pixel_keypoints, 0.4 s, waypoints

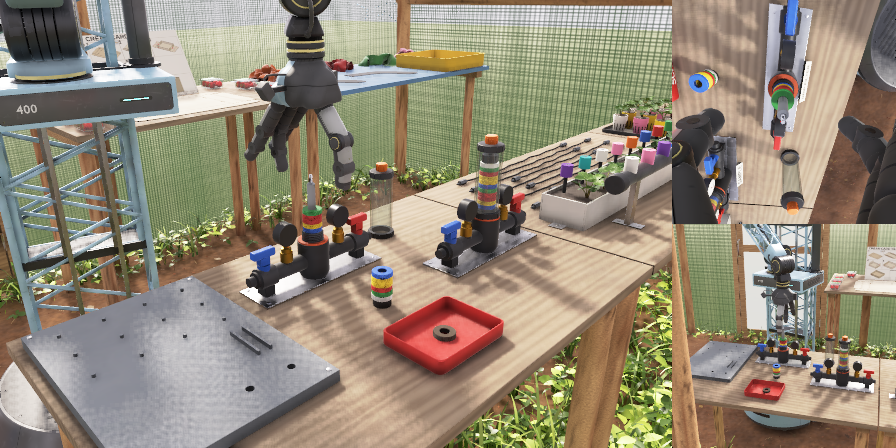R -44 -96 972, 2 93 37, -72 -25 65, 122, tips 0 -75 176, 30 119 162, 0 69 178, -30 125 157. Camera 459, -2 -93 -37

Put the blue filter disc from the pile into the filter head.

R492280451515406454475384454t500512500i500505495m500482499r500500500
